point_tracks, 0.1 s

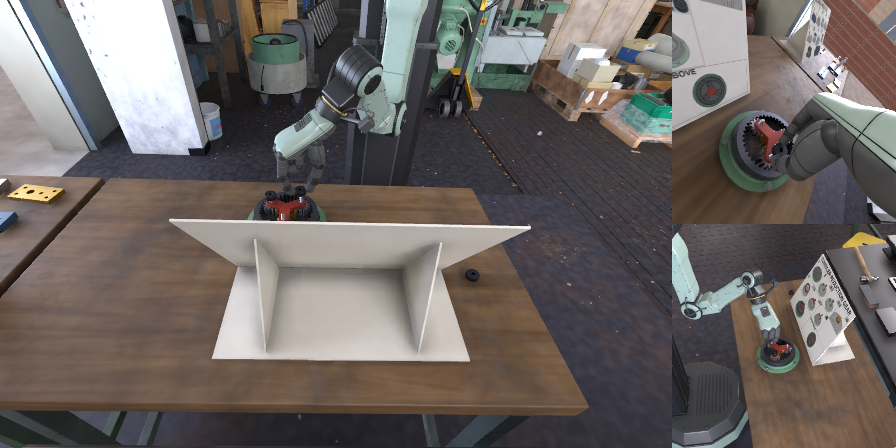R -80 -83 701, -4 74 67, -97 14 -21, 9, tips 20 37 148, 21 76 150, 9 54 76, -14 52 67. Base. Camera 511, 4 -74 -68
0: (296.8, 136.0, 0.620)
1: (305.7, 185.1, 0.704)
2: (292.7, 186.6, 0.698)
3: (0.020, 0.037, 0.148)
4: (0.021, 0.076, 0.150)
5: (0.009, 0.054, 0.076)
6: (-0.014, 0.052, 0.067)
base: (0.000, 0.000, 0.000)

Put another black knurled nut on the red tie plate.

0: (297.4, 137.8, 0.623)
1: (304.1, 186.7, 0.706)
2: (295.2, 187.8, 0.702)
3: (0.021, 0.050, 0.145)
4: (0.023, 0.062, 0.146)
5: (0.009, 0.053, 0.076)
